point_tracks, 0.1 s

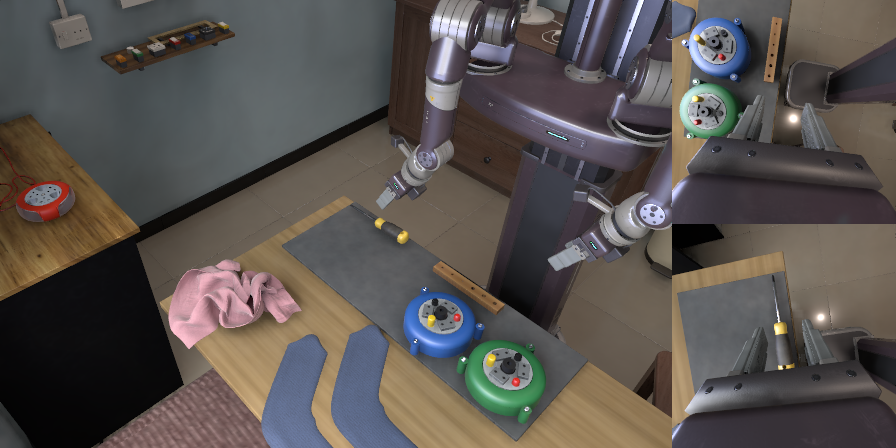R 137 -66 1372, -34 40 85, 73 -45 50, 50. L 449 60 1071, -33 41 85, 75 -43 50, 52. Base. Camera 976, 0 -75 -67
0: (411.7, 173.9, 1.270)
1: (379.9, 202.6, 1.355)
2: (399.1, 190.5, 1.390)
10: (611.8, 229.5, 0.969)
11: (574.7, 245.6, 1.089)
12: (554.8, 262.6, 1.052)
base: (0.000, 0.000, 0.000)

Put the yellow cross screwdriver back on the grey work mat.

0: (417.5, 160.9, 1.257)
1: (385.1, 190.4, 1.342)
2: (404.4, 178.5, 1.377)
10: (612.1, 229.2, 0.969)
11: (574.9, 245.5, 1.089)
12: (555.1, 262.4, 1.052)
